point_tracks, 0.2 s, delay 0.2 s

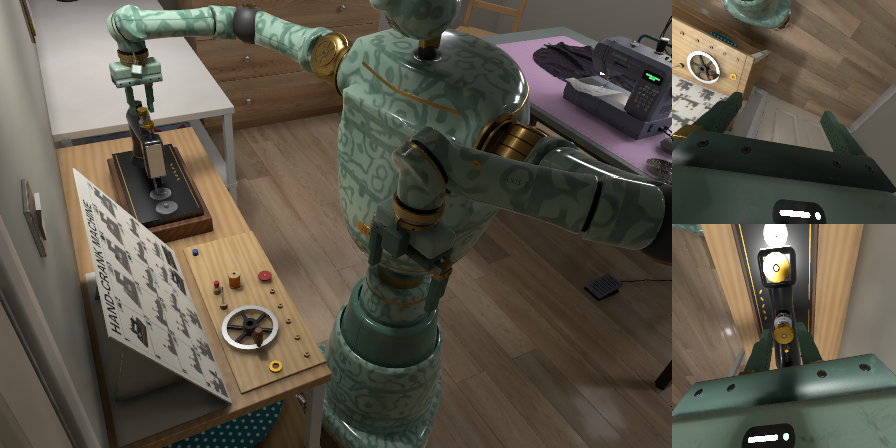R -496 -295 1331, -9 78 62, -82 30 -49, 33. L 100 84 791, -7 77 63, 64 52 -57, 110. Base. Camera 940, 7 -77 -63
0: (133.7, 61.9, 1.257)
1: (151.3, 105.6, 1.344)
2: (130.4, 109.5, 1.318)
10: (414.7, 216.6, 0.715)
11: (433.0, 304.6, 0.754)
12: (372.3, 254.5, 0.828)
base: (0.000, 0.000, 0.000)

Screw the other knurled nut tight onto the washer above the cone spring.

0: (133.6, 61.7, 1.256)
1: (144.4, 102.9, 1.352)
2: (136.8, 112.1, 1.310)
10: (414.7, 216.8, 0.715)
11: (433.0, 304.8, 0.754)
12: (372.3, 254.7, 0.828)
